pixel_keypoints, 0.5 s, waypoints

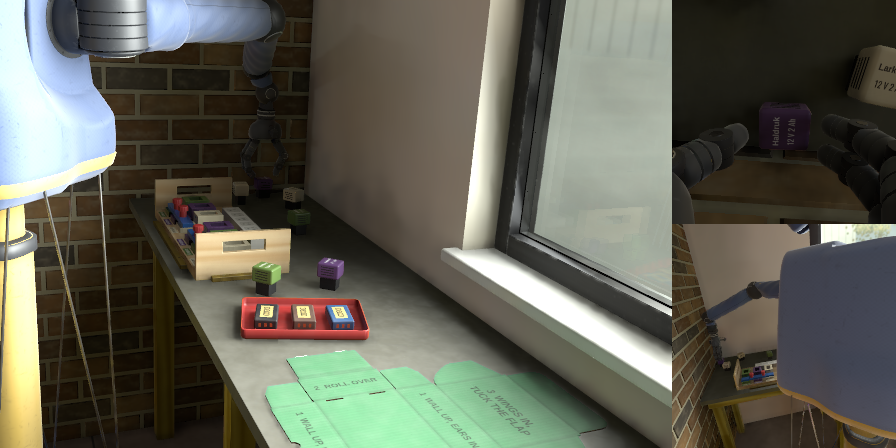R -244 -179 2559, -7 96 28, -91 5 -41, 66, tips 0 -45 176, 15 43 178, -15 43 178. Base. Camera 1518, 6 -96 -28

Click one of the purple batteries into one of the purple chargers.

R429380503440431504413433502t500500500i500500499m500500500 B500500500
